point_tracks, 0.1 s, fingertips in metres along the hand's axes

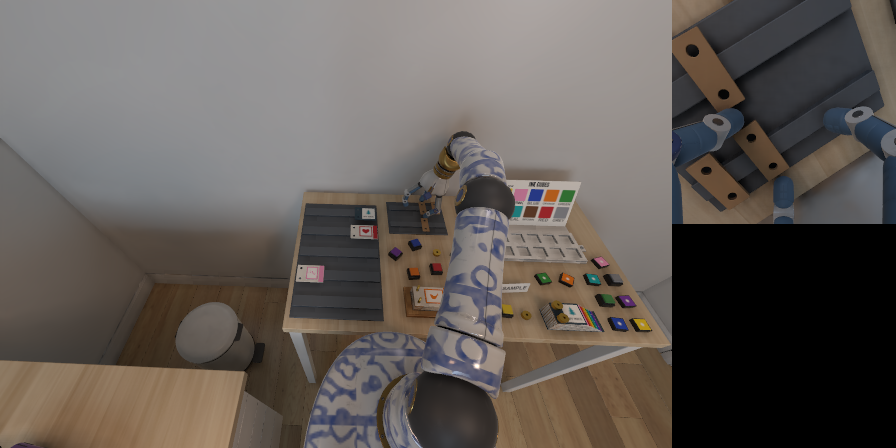R 281 -64 966, -25 60 76, -46 -76 45, 70, tips 0 -43 146, 37 21 146, -37 21 146. Base. Camera 743, 0 -62 -78
0: (435.8, 178.9, 0.875)
1: (425.5, 214.2, 0.946)
2: (409.9, 194.8, 0.986)
3 thumb: (0.000, -0.043, 0.146)
4 index: (0.037, 0.021, 0.146)
5 middle: (-0.037, 0.021, 0.146)
base: (0.000, 0.000, 0.000)

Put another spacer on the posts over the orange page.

0: (435.2, 180.1, 0.879)
1: (424.9, 214.9, 0.951)
2: (409.6, 196.0, 0.991)
3 thumb: (0.000, -0.043, 0.147)
4 index: (0.036, 0.021, 0.146)
5 middle: (-0.036, 0.021, 0.146)
